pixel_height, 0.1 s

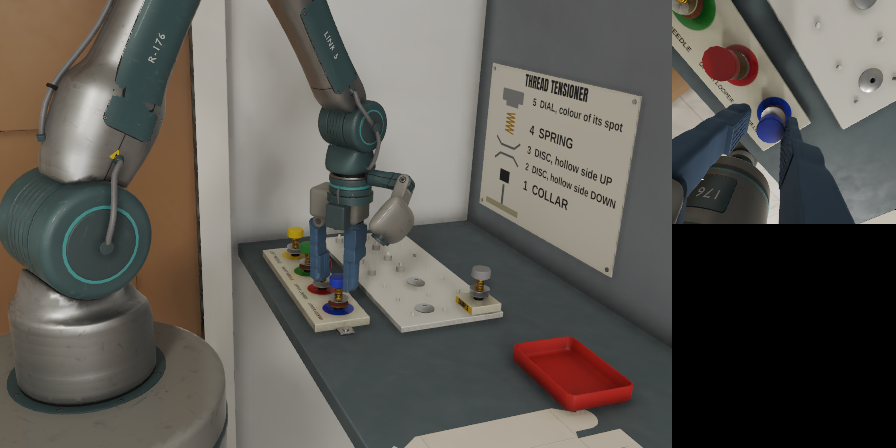R 29 453 1016, 0 100 0, 86 0 -51, 38. Base. Camera 517, 1 33 94, 100 -2 0

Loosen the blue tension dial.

R345280064500500500462 B500500500
